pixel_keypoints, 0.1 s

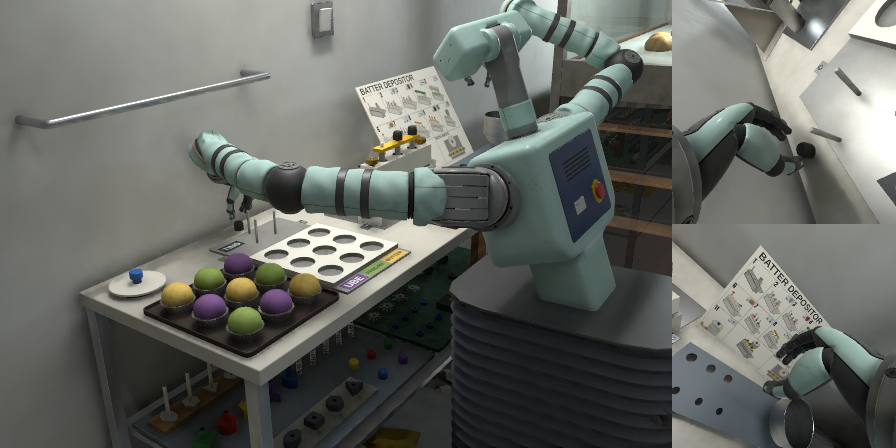R 379 -376 1800, 3 93 36, -74 -22 64, 35, tips 13 15 104, 20 63 105, 6 63 105. L -229 -29 1593, -10 89 44, -48 35 -81, 34, tips 13 -16 104, 20 -63 106, 6 -62 105. Base. Camera 592, -4 -93 -37

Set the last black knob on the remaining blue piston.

R642218500651289499631286501t500499500i500500500m500500500 L403411501393489499408476502t500500500i500500500m500500500 B500500500
